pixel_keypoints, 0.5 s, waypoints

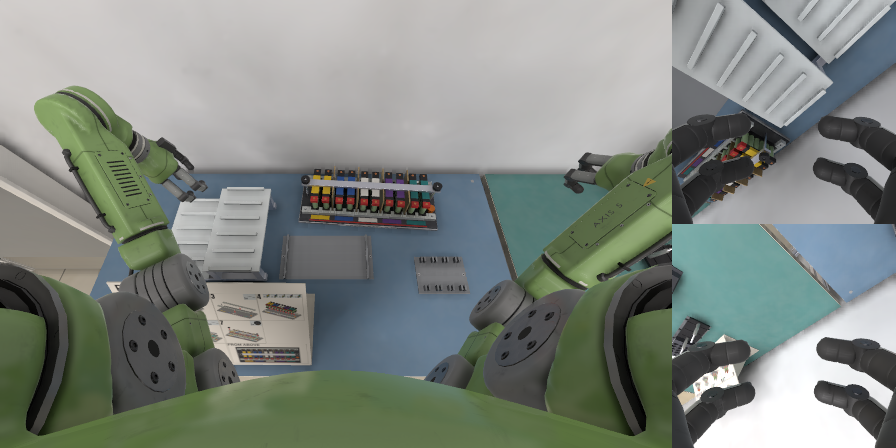R 517 -62 530, 35 9 93, -71 -62 33, 45, tips 18 -31 131, 18 31 130, -18 31 130, -18 -31 131. L -351 -104 663, 22 25 94, -62 -71 33, 46, tips 18 31 131, 18 -31 131, -18 -31 131, -18 31 131. Base. Head 0 62. Camera 825, 0 -47 -88

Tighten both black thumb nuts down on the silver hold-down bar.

R801429500777466499743437500t500500500i500500500m500500500r500500500 L259419373296439392321445420t500500500i500500500m500500500r500500500 B500500500 E501500
